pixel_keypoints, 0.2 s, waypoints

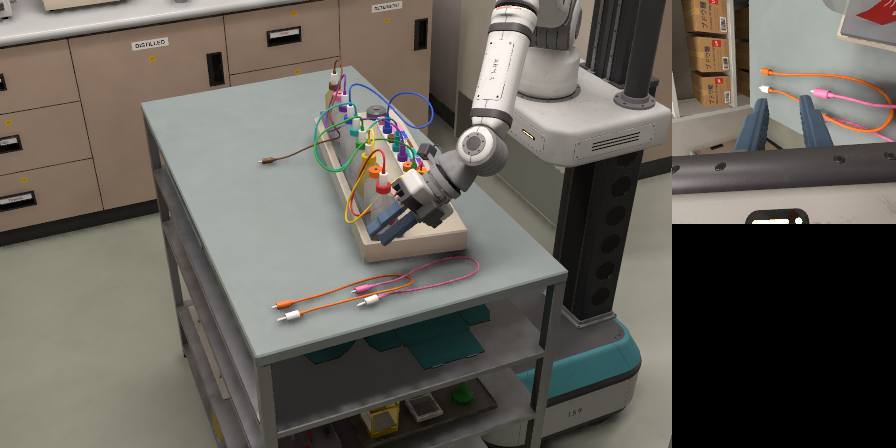R 76 16 1444, -74 61 27, 58 40 71, 30. Base. Camera 924, -3 -83 -55

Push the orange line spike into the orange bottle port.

R560470486507544481515541489 B500500500
